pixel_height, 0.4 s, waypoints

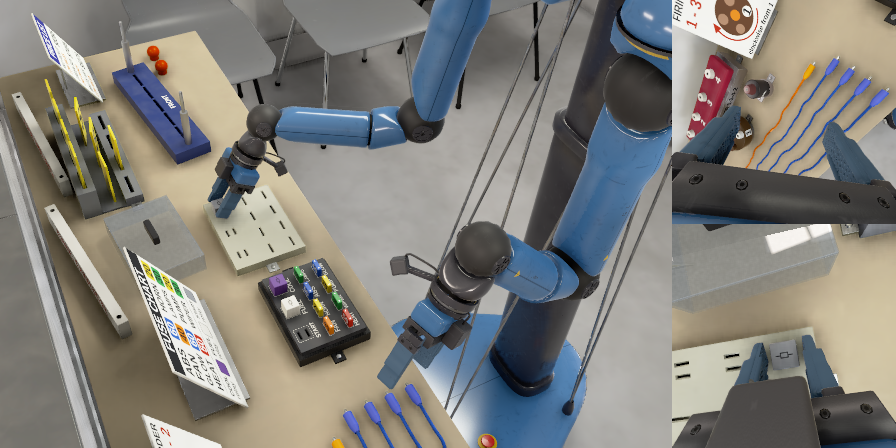R -238 1175 1178, -47 85 -23, -44 0 90, 42. L 118 961 627, -41 87 -28, 58 49 65, 94. Base. Camera 1216, 1 72 69, 100 -1 0

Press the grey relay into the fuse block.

R218204042500500500478 L406365256 B500500500
